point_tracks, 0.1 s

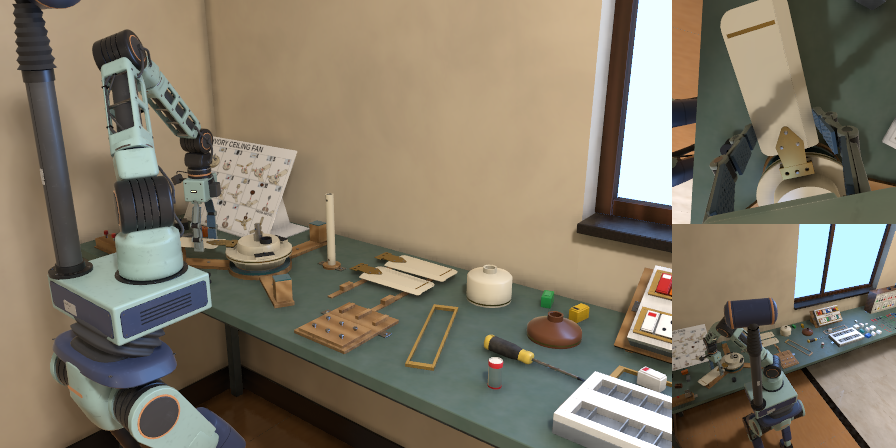R -363 44 1851, 3 95 31, 21 -31 93, 84. Base. Camera 689, -3 -95 -31
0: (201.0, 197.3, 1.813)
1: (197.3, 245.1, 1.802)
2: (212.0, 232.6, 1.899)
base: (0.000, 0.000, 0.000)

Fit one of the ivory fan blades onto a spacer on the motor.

0: (200.6, 197.3, 1.812)
1: (197.7, 244.9, 1.805)
2: (211.5, 232.7, 1.897)
